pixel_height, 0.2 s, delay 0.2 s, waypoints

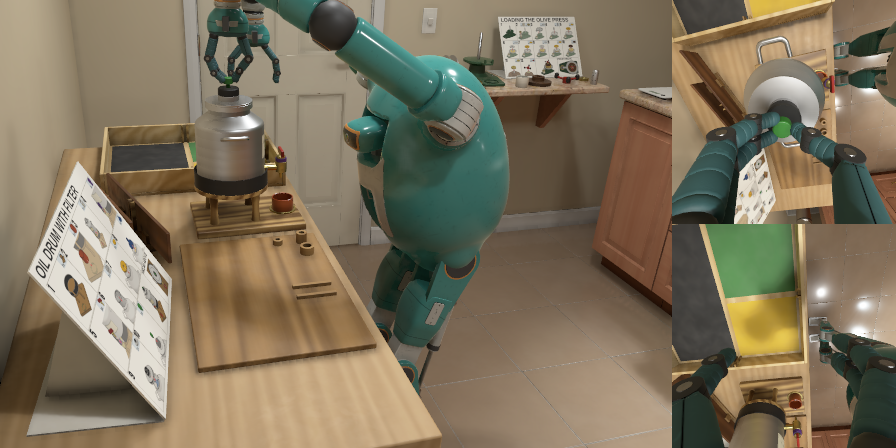R -217 409 1856, 0 100 1, 97 0 22, 108, tips 0 -63 145, 12 62 147, -12 62 146. L -230 326 1485, -1 100 -2, 100 1 3, 11, tips 0 15 145, 12 -13 146, -12 -14 146. Base. Camera 683, 2 42 91, 100 -4 0

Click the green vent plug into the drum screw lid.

R253076274500499500501t500500500i500501500m500501500 L228077352500500500489t500489496i500508497m500509497 B500500500
